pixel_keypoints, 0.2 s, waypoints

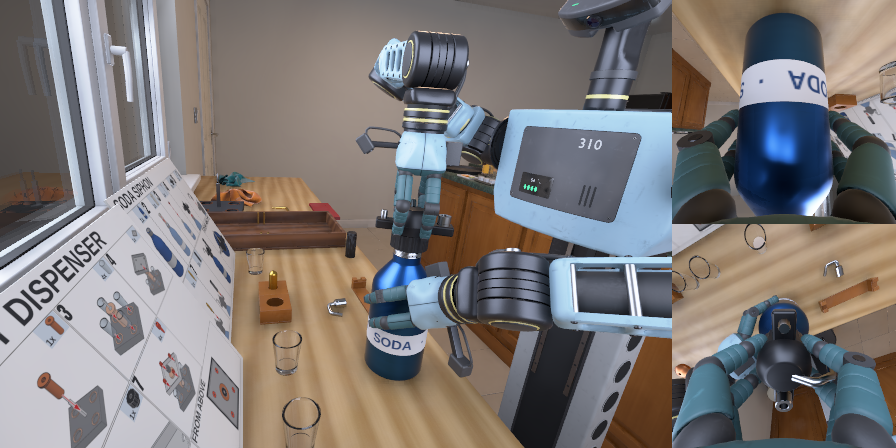R 111 1 507, -6 95 31, 15 -30 94, 32, tips 20 -24 129, 19 24 130, -19 25 130, -19 -25 130. L 105 131 542, -33 28 90, -93 4 -36, 84, tips 18 50 132, 19 -51 132, -19 -51 132, -19 51 132. Base. Camera 1253, 7 -95 -31

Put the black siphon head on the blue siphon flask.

R584381503574509517572498489t499537479i501448458m500447459r501553459 L611614503539629508588617497t500454492i499566477m499571475r499433477 B500500500
